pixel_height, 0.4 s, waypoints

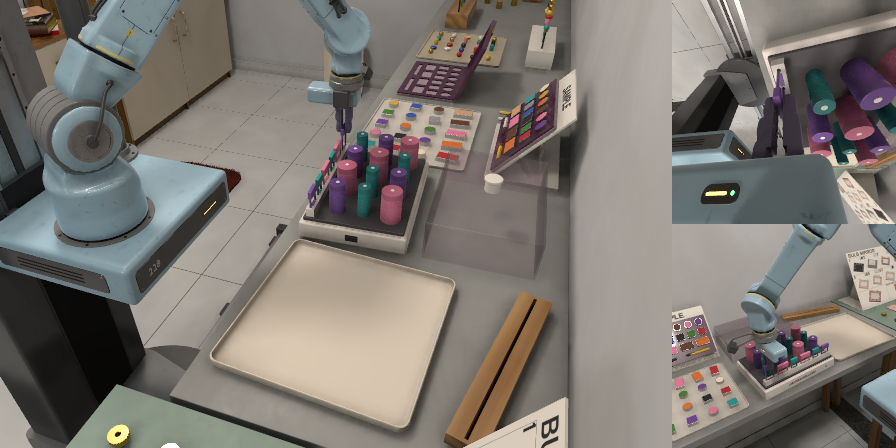R 20 520 1023, 0 100 0, 96 0 -27, 7. Camera 633, 0 61 79, 100 0 0

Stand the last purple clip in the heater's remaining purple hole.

R345129105500500500493
